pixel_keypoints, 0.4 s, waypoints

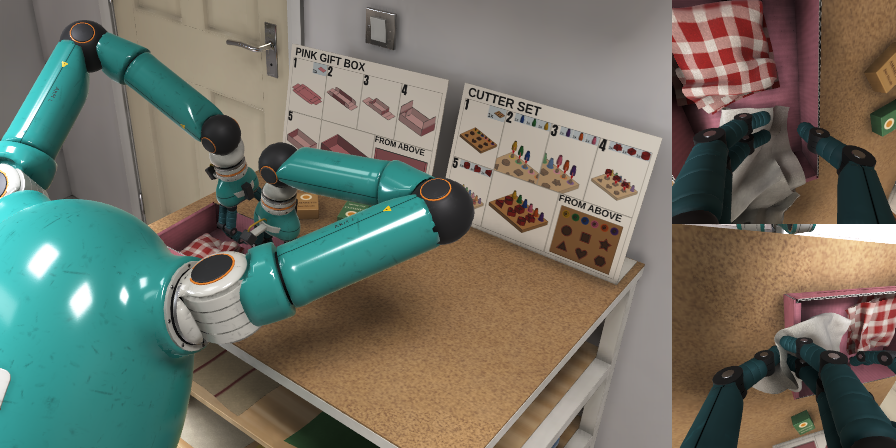R -112 72 1396, -9 72 69, -79 -48 39, 0, tips 0 -8 146, 12 4 147, -12 3 148. L -171 9 1525, 15 72 68, 70 -56 44, 29, tips 0 24 145, 12 -23 146, -12 -22 147. Base. Camera 897, 0 -85 -53

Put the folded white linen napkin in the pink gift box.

R441486500t500520490i500484492m500484491 L406422489431486485405504487t500505500i500495500m500494500 B500500500
